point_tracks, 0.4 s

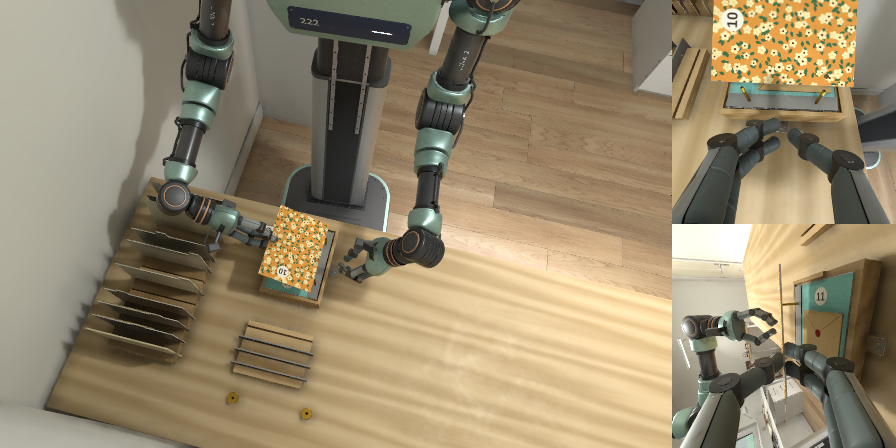R -153 34 1208, 87 38 32, -44 29 85, 0, tips 0 -7 144, 12 6 146, -12 6 146. L 28 93 1239, -63 19 75, 24 -87 42, 7, tips 0 12 145, 12 -12 147, -12 -11 147. Base. Camera 1245, 5 -42 -90
0: (221.2, 217.9, 1.170)
1: (270.9, 236.5, 1.199)
2: (268.0, 238.8, 1.216)
3: (0.000, -0.007, 0.144)
4: (0.012, 0.006, 0.146)
5: (-0.012, 0.006, 0.146)
10: (381.9, 254.6, 1.149)
11: (348.0, 256.6, 1.244)
12: (345.4, 266.8, 1.233)
13: (0.000, 0.012, 0.145)
14: (0.012, -0.012, 0.147)
15: (-0.012, -0.011, 0.147)
base: (0.000, 0.000, 0.000)

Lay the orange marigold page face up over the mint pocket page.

0: (227.5, 221.8, 1.181)
1: (276.5, 240.3, 1.211)
2: (273.5, 242.6, 1.228)
3: (0.000, 0.014, 0.132)
4: (0.012, -0.010, 0.138)
5: (-0.012, -0.011, 0.137)
10: (382.1, 254.7, 1.149)
11: (348.2, 256.7, 1.244)
12: (345.6, 266.8, 1.233)
15: (-0.012, -0.011, 0.146)
